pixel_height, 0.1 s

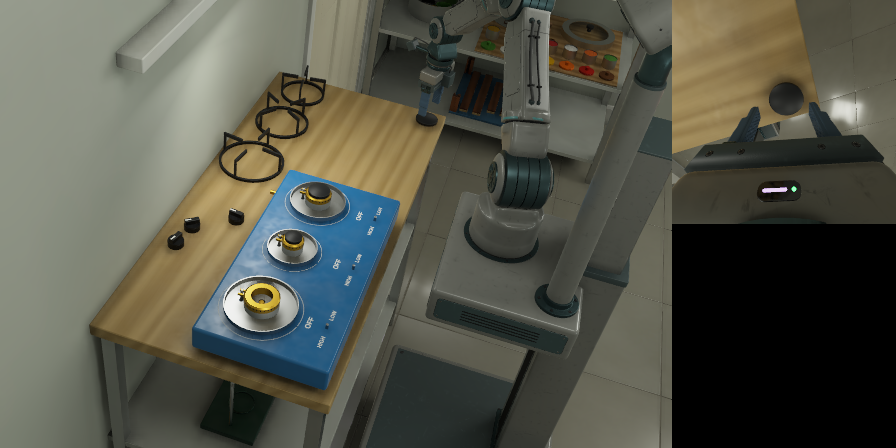R 386 1188 1854, 0 100 -1, 54 1 84, 70. Base. Camera 1246, 7 66 75, 99 -11 0

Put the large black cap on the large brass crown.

R429106050501500500500 B500500500
